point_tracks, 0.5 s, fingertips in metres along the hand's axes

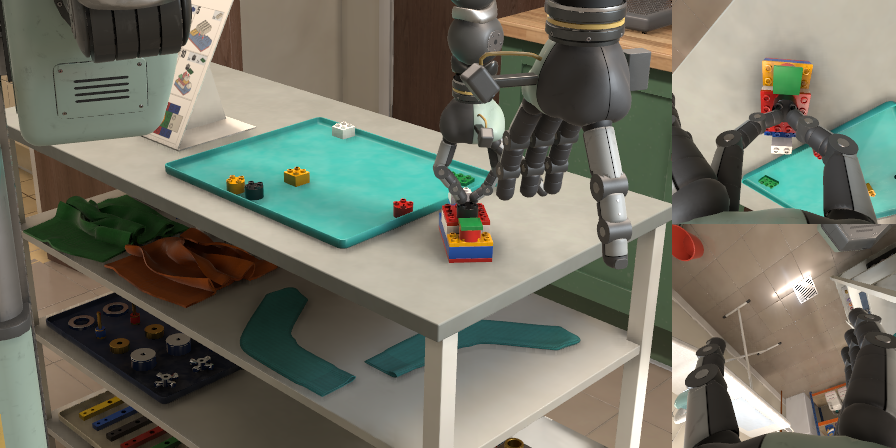R 192 -11 910, 1 91 40, -29 -38 88, 126, tips 0 -75 145, 23 74 147, 0 74 147, -23 74 147. L 196 -45 1619, 1 91 41, -100 2 -2, 2, tips 0 12 145, 23 -103 128, 0 -8 145, -23 -103 128. Base. Camera 702, -1 -92 -40
0: (580.1, 68.7, 0.862)
1: (613.6, 245.5, 0.846)
2: (528.7, 178.9, 0.974)
3 thumb: (0.000, -0.075, 0.145)
4 index: (0.023, 0.074, 0.147)
5 middle: (0.000, 0.074, 0.147)
6 ring: (-0.023, 0.074, 0.147)
10: (471.4, 114.3, 1.571)
11: (460.6, 192.5, 1.619)
12: (475.8, 192.2, 1.619)
13 thumb: (0.000, 0.012, 0.145)
14 index: (0.023, -0.103, 0.128)
15 middle: (0.000, -0.008, 0.145)
16 ring: (-0.023, -0.103, 0.128)
base: (0.000, 0.000, 0.000)

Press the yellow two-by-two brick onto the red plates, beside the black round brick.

0: (579.7, 67.4, 0.861)
1: (613.2, 244.3, 0.846)
2: (528.4, 177.9, 0.974)
10: (470.1, 99.2, 1.562)
11: (458.7, 178.2, 1.610)
12: (474.5, 177.9, 1.611)
13 thumb: (0.000, 0.011, 0.145)
15 middle: (0.000, -0.011, 0.148)
16 ring: (-0.023, -0.103, 0.129)
